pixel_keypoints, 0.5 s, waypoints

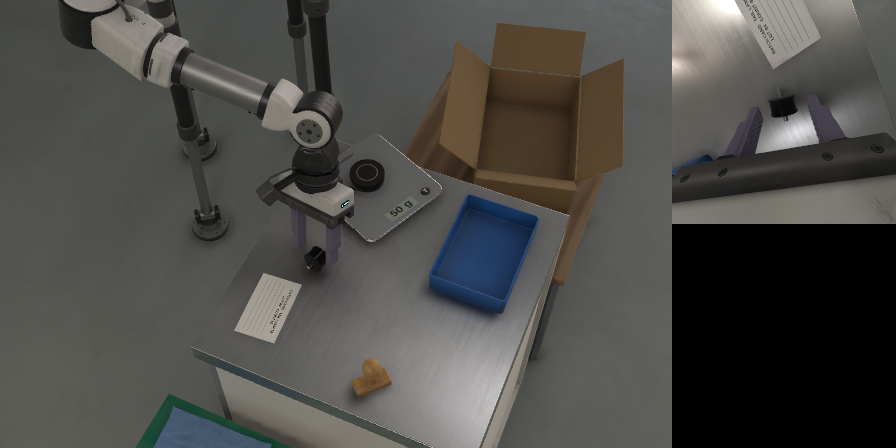R -31 36 1367, -1 82 58, -76 -38 52, 55. Camera 1885, -4 -59 -80

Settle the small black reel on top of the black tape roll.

R480449507491554512468535501
